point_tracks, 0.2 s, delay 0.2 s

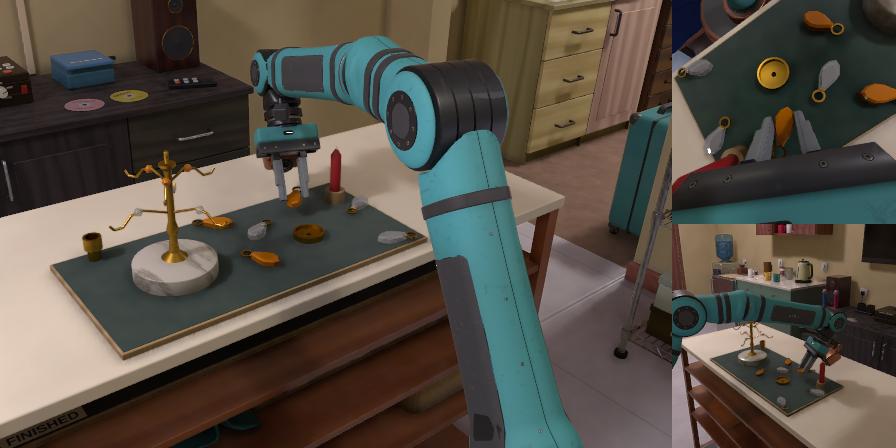R -76 -56 1304, 14 99 -5, -96 12 -25, 29. Camera 615, 3 -88 -47
0: (284.1, 127.1, 1.310)
1: (306.1, 190.6, 1.311)
2: (279.5, 193.6, 1.298)

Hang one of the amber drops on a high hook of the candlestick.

0: (264.7, 111.2, 1.175)
1: (292.6, 178.2, 1.215)
2: (267.1, 184.6, 1.205)
